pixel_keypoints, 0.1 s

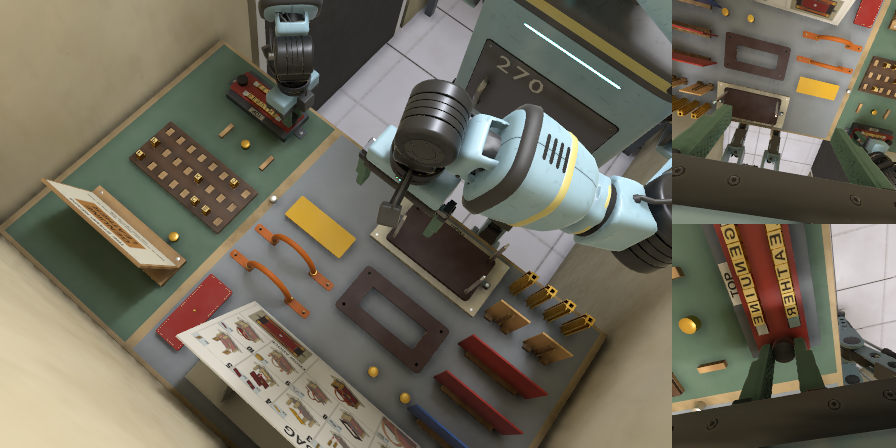R -96 -236 1233, -8 37 93, 64 -69 33, 23. L 86 -31 791, -9 36 93, -77 -62 17, 110. Base. Camera 1115, 9 -36 -93

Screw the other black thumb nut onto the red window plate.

R456290501447351499464326503 L578407499 B500500500
